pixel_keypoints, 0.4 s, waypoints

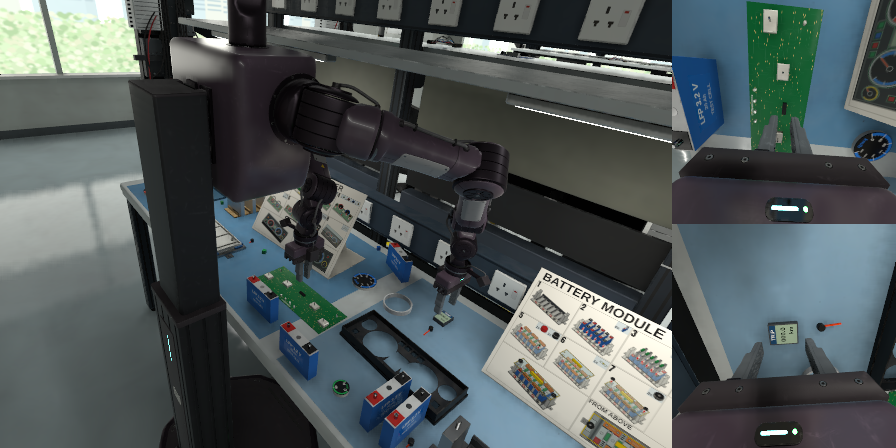R 317 234 1110, -9 87 48, -77 24 -59, 60. L -98 154 1140, -9 87 48, 73 -27 63, 18. Base. Camera 764, 9 -87 -48

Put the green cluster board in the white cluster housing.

R618569500 L468550525470596523461603523 B500500500
